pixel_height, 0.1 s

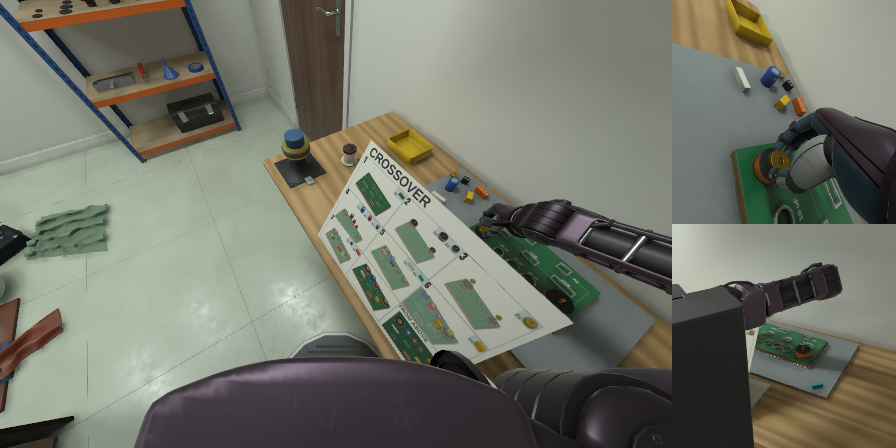R 388 504 305, 0 100 0, 34 0 94, 18, tips 10 25 104, 20 54 105, 5 56 106, -8 34 53, -18 33 48. Base. Camera 569, 0 84 54, 100 0 0

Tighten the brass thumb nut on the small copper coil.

R484229063500553500484t506527489i497488495m500484493r500500498l501500499 B500500500
